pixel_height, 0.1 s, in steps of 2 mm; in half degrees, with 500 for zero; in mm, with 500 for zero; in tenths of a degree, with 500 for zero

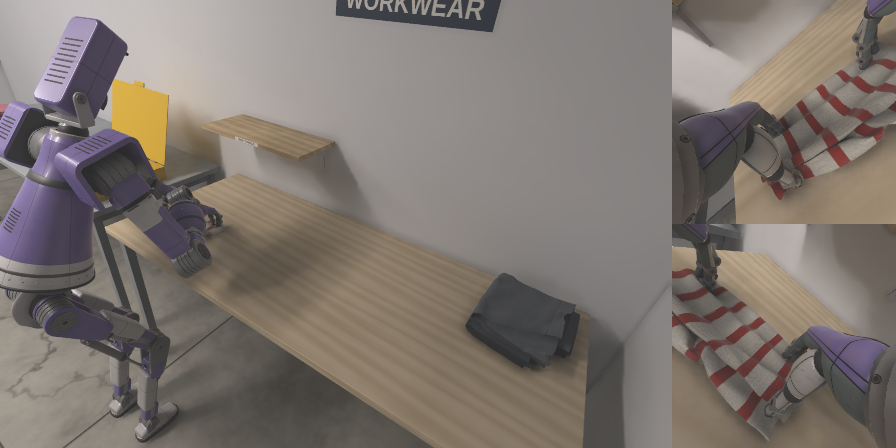R -473 822 1214, 0 100 1, 46 -1 89, 78, tips 14 2 126, 21 93 127, 4 97 126, -12 97 121. L -642 823 1340, 1 100 1, -68 1 -73, 74, tips 15 -8 126, 21 -95 127, 4 -100 125, -13 -97 122. Base. Camera 1639, 4 53 85, 100 -7 0

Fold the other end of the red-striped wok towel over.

R205228407501500499499t501502499i500502499m500501500r500500500 L174210407500500500504t500505499i500500499m500501500r500502500
